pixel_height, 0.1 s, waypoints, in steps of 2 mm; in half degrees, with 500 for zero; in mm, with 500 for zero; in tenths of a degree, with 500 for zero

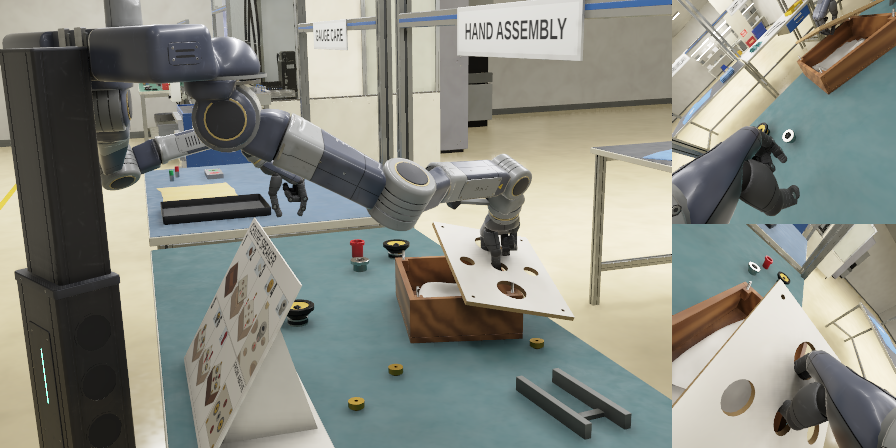R 310 487 1527, 7 100 -7, -1 7 100, 0, tips 15 42 121, 23 51 122, 6 49 122, -10 43 56, -22 42 51. L -130 424 1872, 0 100 0, -100 0 -6, 22, tips 15 -21 124, 15 -72 125, 7 -44 74, -10 -40 66, -22 -40 59. Base. Camera 1412, -1 24 97, 100 4 0

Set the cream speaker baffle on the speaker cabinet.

R494266468494504495500t504522489i497492496m499492496r500500499l500500500 L289210494500500500501t500500500i500500500m500500500r500500500l501500499 B500500500
